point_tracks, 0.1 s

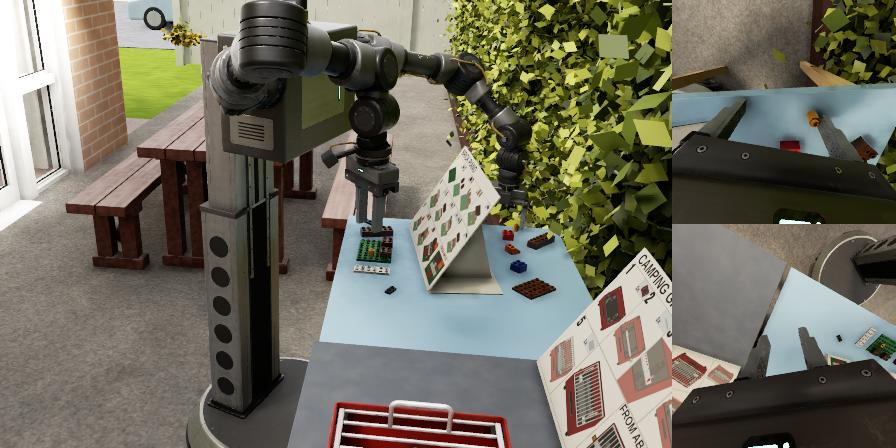R 64 -6 1234, -2 92 40, -54 -35 77, 41. L 522 -5 2006, -3 92 40, 93 18 -34, 101. Base. Camera 804, 3 -92 -40
0: (371.1, 160.4, 1.186)
1: (377.4, 225.6, 1.210)
2: (359.2, 214.7, 1.257)
10: (507.3, 185.5, 1.958)
11: (521.8, 225.0, 1.986)
12: (482.7, 218.2, 2.026)
base: (0.000, 0.000, 0.000)

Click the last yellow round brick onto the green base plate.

10: (507.4, 185.5, 1.958)
11: (516.5, 224.1, 1.991)
12: (487.9, 219.1, 2.021)
